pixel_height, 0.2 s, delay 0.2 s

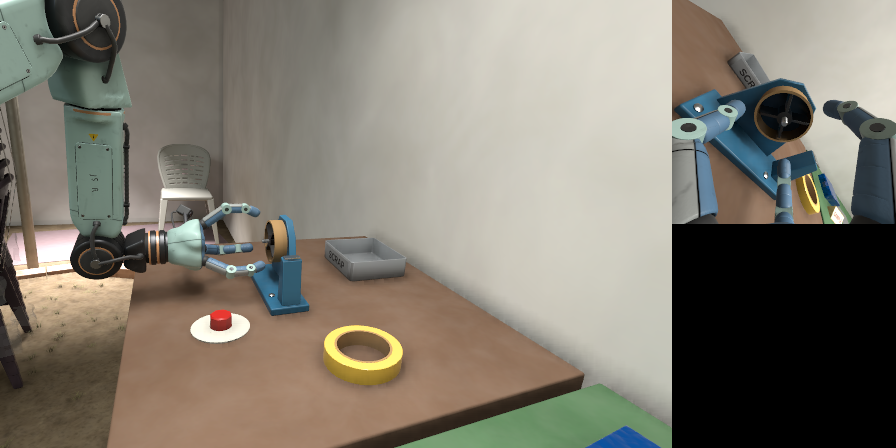R -144 233 706, 91 0 41, 35 -49 -79, 98, tips 0 -57 147, 49 29 146, -49 29 146. Base. Camera 327, 2 25 97, 100 -8 0

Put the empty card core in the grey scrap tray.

R265241094501500501484t500505500i491495500m509495500
